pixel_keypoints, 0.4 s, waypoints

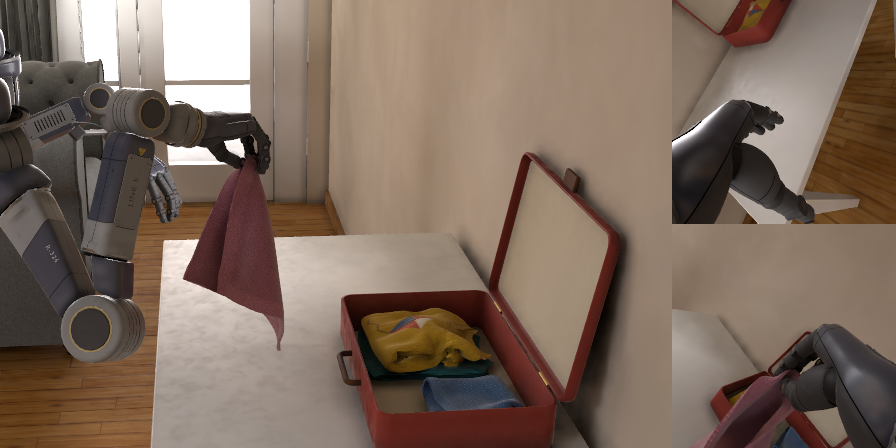R -139 -89 1642, 35 70 63, 64 -66 39, 0, tips 8 48 121, 18 56 125, 4 62 127, -12 53 122, -27 53 109. L -391 -27 2147, -2 94 35, -84 -20 49, 96, tips 15 13 123, 21 -106 124, 4 -107 125, -13 -107 121, -28 -104 102. Base. Camera 858, 2 -94 -35

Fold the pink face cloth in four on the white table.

R379325501407419501416407501t512526485i502480491m501485493r500499499l500500500 L306394501287471501329487501i500500500m500499500l501500500 B543597434
